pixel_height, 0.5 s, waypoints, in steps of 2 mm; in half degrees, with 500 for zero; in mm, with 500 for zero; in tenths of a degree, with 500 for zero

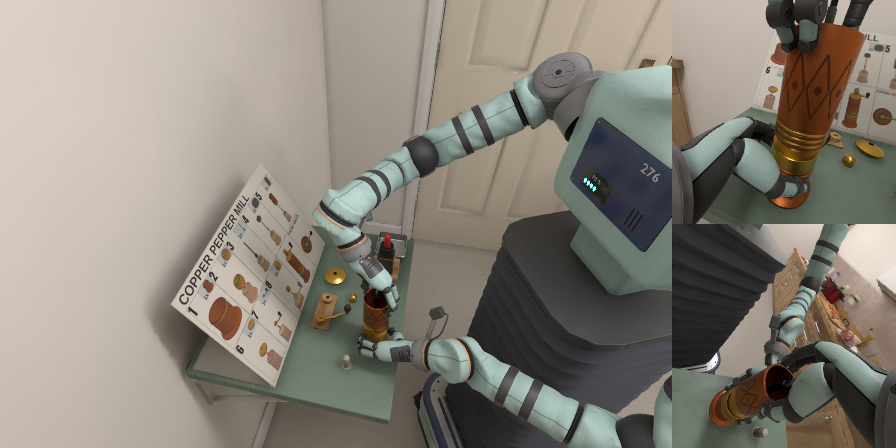R 59 668 460, -1 100 -1, 68 0 -73, 46, tips 13 11 105, 21 69 105, 5 70 105. L 61 798 456, -29 58 76, 93 0 36, 47, tips 13 -11 105, 20 -70 105, 5 -70 105. Base. Camera 1686, -2 70 71, 100 3 0

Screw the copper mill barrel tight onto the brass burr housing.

R376300506500500501485t503537488i498481496m500482496 L375333444500500500485t503464489i497521496m500518495 B500500500
